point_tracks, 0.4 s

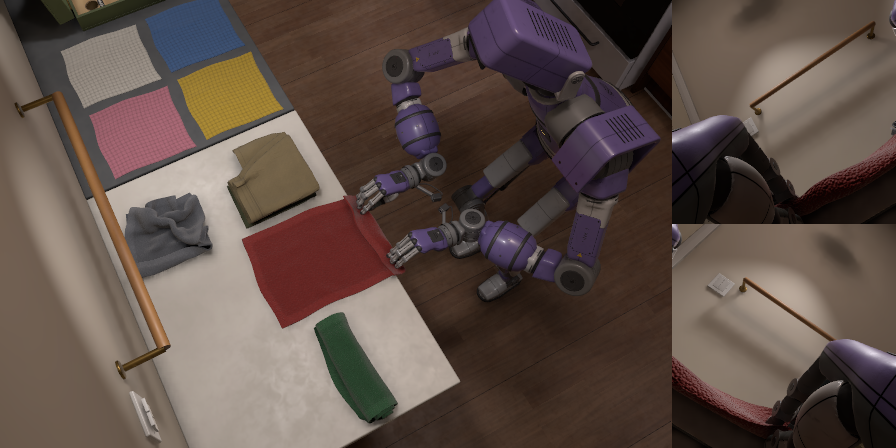R 77 -42 1803, -74 61 29, -47 -15 -87, 0, tips 16 38 125, 23 53 126, 4 53 126, -13 47 121. L 149 84 1740, -77 55 32, 47 15 87, 1, tips 15 -36 126, 21 -52 126, 3 -52 126, -13 -48 122. Base. Camera 2415, 0 -44 -90
0: (397.5, 179.7, 1.768)
1: (365.1, 208.2, 1.812)
2: (361.9, 207.0, 1.794)
3: (0.016, 0.038, 0.125)
4: (0.023, 0.053, 0.126)
5: (0.004, 0.053, 0.126)
6: (-0.013, 0.047, 0.121)
10: (430.0, 229.9, 1.702)
11: (394.0, 255.7, 1.749)
12: (390.8, 254.8, 1.731)
13: (0.015, -0.036, 0.126)
14: (0.021, -0.052, 0.126)
15: (0.003, -0.052, 0.126)
16: (-0.013, -0.048, 0.122)
base: (0.000, 0.000, 0.000)

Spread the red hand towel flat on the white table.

0: (393.7, 178.1, 1.748)
1: (364.4, 207.5, 1.806)
2: (360.4, 206.8, 1.789)
3: (0.019, 0.068, 0.111)
4: (0.019, 0.035, 0.118)
5: (0.005, 0.044, 0.121)
6: (-0.013, 0.048, 0.122)
10: (426.4, 229.2, 1.683)
11: (393.2, 255.4, 1.743)
12: (389.4, 255.2, 1.727)
13: (0.018, -0.071, 0.110)
14: (0.019, -0.032, 0.117)
15: (0.005, -0.044, 0.121)
